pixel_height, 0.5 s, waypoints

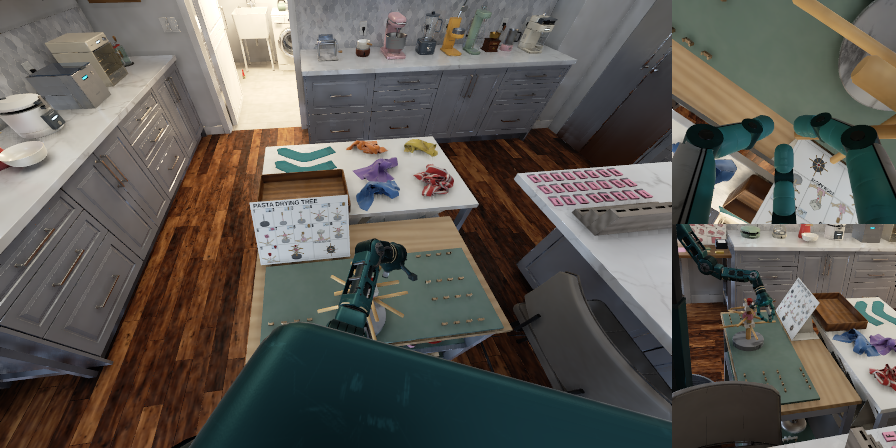R 188 773 461, 11 94 32, -97 17 -15, 22, tips 0 -19 152, 17 10 152, -17 10 153. Base. Head -75 50. Camera 1003, 0 77 64, 100 0 0

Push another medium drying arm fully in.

R386265203500499500501t500500500i501500500m499500500 B500500500
